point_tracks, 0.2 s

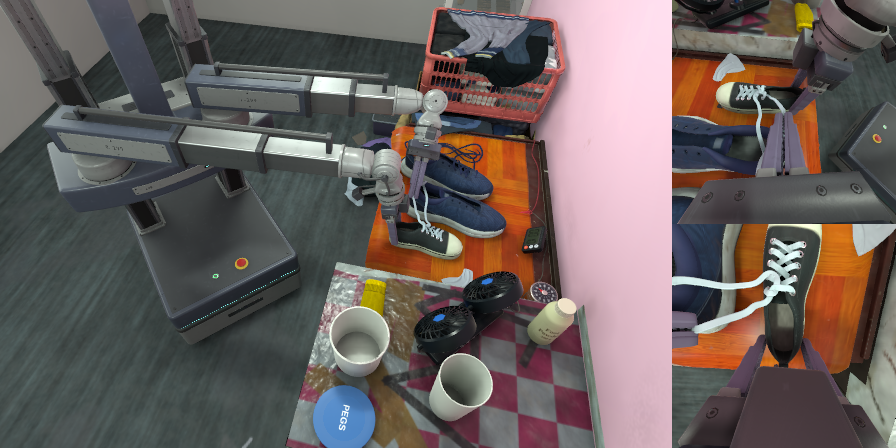R 162 21 1089, 21 63 75, -25 77 -58, 51. L 206 -80 1077, -20 97 12, -98 -19 -3, 1. Camera 912, -1 -61 -80
0: (390.9, 200.8, 0.999)
1: (397.6, 220.6, 1.110)
2: (393.2, 241.3, 1.068)
10: (422.7, 148.0, 1.063)
11: (408.7, 192.2, 1.077)
12: (416.5, 193.7, 1.078)

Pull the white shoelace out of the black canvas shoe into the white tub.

0: (390.7, 200.9, 1.000)
1: (397.3, 222.1, 1.107)
2: (393.5, 239.9, 1.071)
10: (422.5, 148.1, 1.063)
11: (405.8, 191.6, 1.077)
12: (419.0, 194.3, 1.078)
